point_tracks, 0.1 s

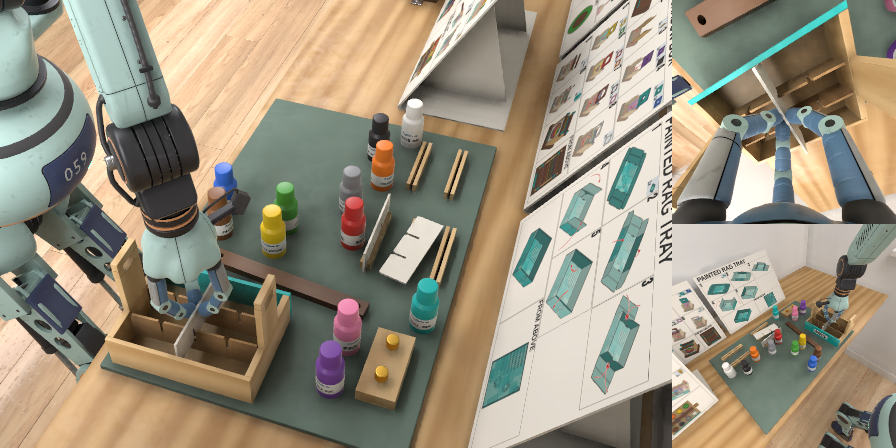R -174 100 935, 4 70 71, 24 68 -69, 2, tips 0 -9 145, 9 5 146, -7 3 145. Base. Camera 821, 2 -70 -72
0: (176.6, 237.0, 0.849)
1: (193.9, 296.9, 0.943)
2: (195.9, 310.6, 0.927)
3: (0.000, -0.009, 0.145)
4: (0.009, 0.005, 0.146)
5: (-0.007, 0.003, 0.145)
base: (0.000, 0.000, 0.000)

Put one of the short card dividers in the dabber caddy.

0: (177.2, 240.0, 0.853)
1: (194.5, 300.1, 0.945)
2: (196.3, 312.3, 0.932)
3: (0.000, -0.006, 0.144)
4: (0.002, 0.001, 0.142)
5: (-0.003, 0.001, 0.143)
